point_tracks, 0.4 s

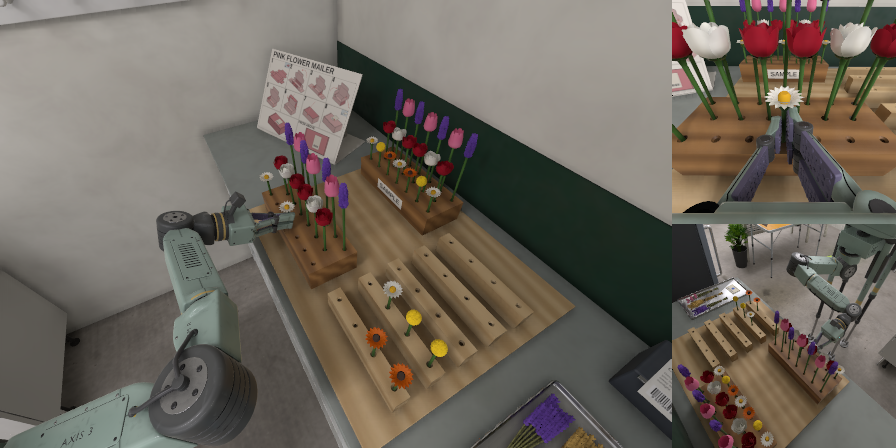R -126 -13 750, 83 -12 54, 48 64 -60, 5. Base. Camera 645, -2 -68 -74
0: (236.7, 223.5, 0.685)
1: (283.1, 214.6, 0.758)
2: (286.9, 220.8, 0.743)
base: (0.000, 0.000, 0.000)

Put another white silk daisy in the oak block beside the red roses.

0: (236.5, 223.2, 0.685)
1: (281.6, 212.1, 0.762)
2: (288.2, 222.8, 0.737)
